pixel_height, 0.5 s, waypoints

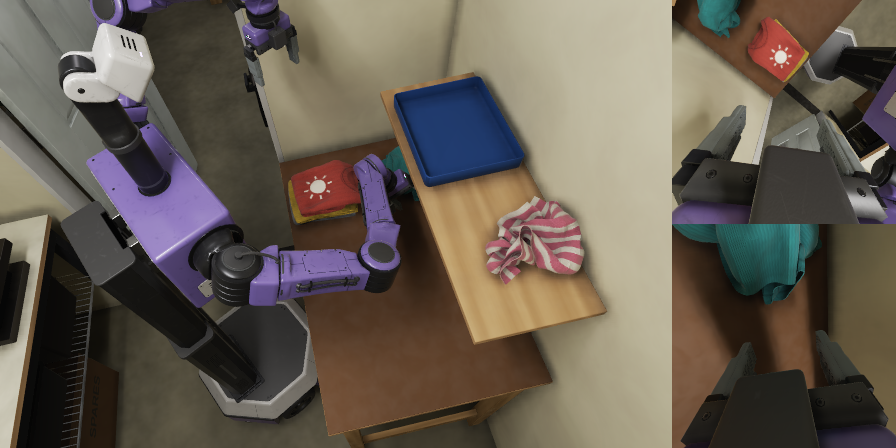R 131 1130 774, 57 81 12, 80 -58 17, 79. L -198 693 860, 0 100 -1, -74 0 -67, 94. Base. Camera 1223, -7 85 52, 100 8 0

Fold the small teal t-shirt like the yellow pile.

R402180087495500522484 L276067530500501500500 B500500501
